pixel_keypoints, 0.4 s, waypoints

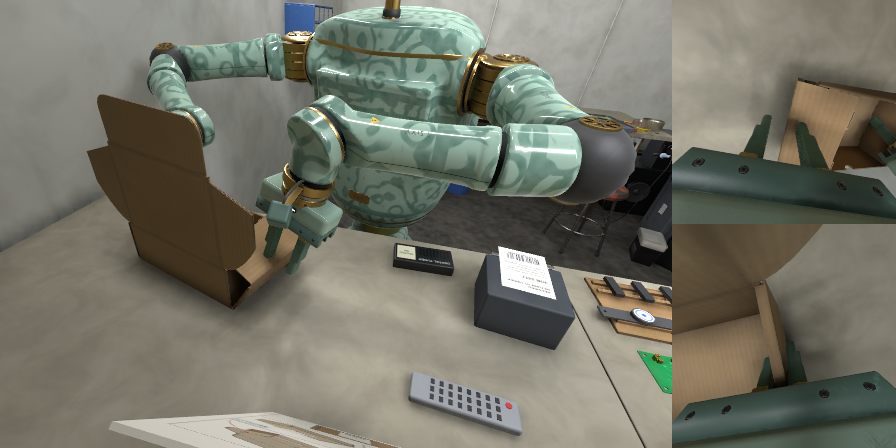R -334 19 667, -27 95 17, -86 -32 40, 9. L -84 52 520, -34 77 55, -81 -54 25, 35. Base. Camera 414, 6 -85 -53

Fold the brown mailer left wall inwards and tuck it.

R346431506337519505330514500 L449448524412518529450561518 B500500500
